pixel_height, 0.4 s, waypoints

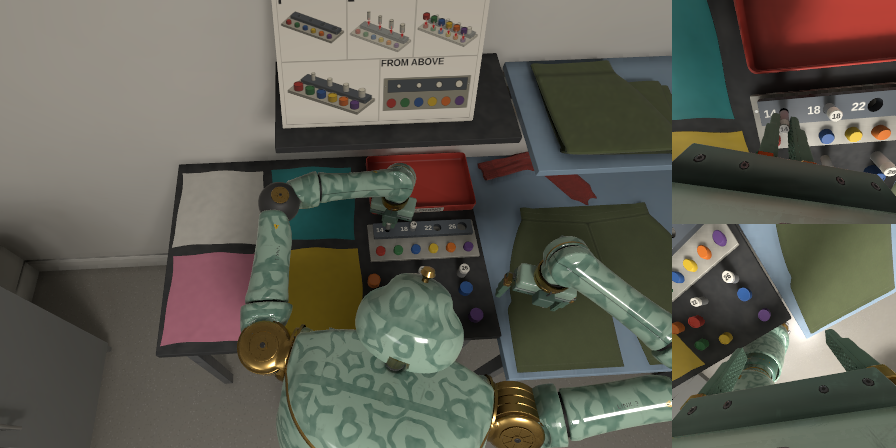R 429 977 323, 0 100 0, 96 0 -26, 110. L 153 1129 593, 0 100 0, 97 0 -26, 13. Base. Camera 1197, 0 89 46, 100 0 0

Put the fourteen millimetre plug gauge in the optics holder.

R526297220 L388222065500500500487
